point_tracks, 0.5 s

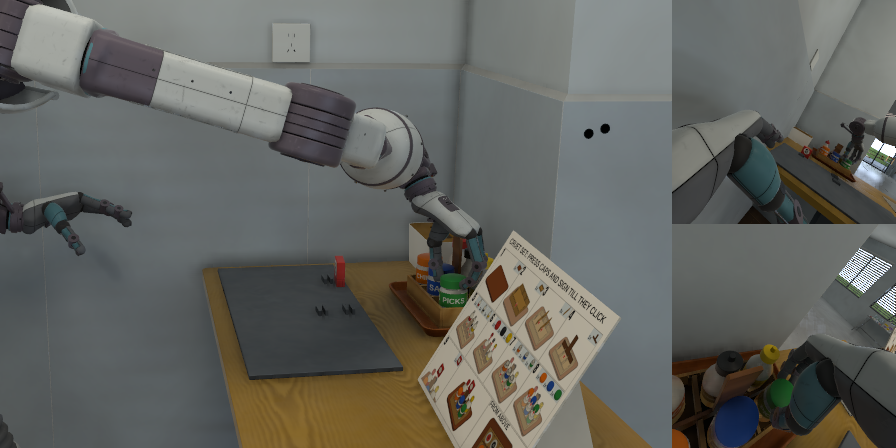R 231 101 1916, -2 97 25, 79 17 -59, 44, tips 21 25 153, 34 90 154, 9 89 154. L -491 16 2050, 84 48 -26, -50 47 -73, 119, tips 21 14 152, 30 -130 154, 6 -130 154. Base. Camera 672, 2 -97 -25
0: (456.3, 215.3, 1.886)
1: (438.9, 271.5, 1.935)
2: (467.2, 278.1, 1.897)
3: (0.021, 0.025, 0.153)
4: (0.034, 0.090, 0.154)
5: (0.009, 0.089, 0.154)
10: (56.8, 203.1, 2.080)
11: (77.7, 246.8, 1.999)
12: (122.3, 215.0, 2.100)
13: (0.021, 0.014, 0.152)
14: (0.030, -0.130, 0.154)
15: (0.006, -0.130, 0.154)
base: (0.000, 0.000, 0.000)

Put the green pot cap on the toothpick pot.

0: (455.9, 222.5, 1.890)
1: (442.1, 279.3, 1.934)
2: (463.1, 284.3, 1.906)
3: (0.025, 0.063, 0.142)
4: (0.032, 0.070, 0.150)
5: (0.008, 0.071, 0.148)
10: (56.8, 203.0, 2.081)
11: (77.7, 246.7, 1.999)
12: (122.3, 214.9, 2.100)
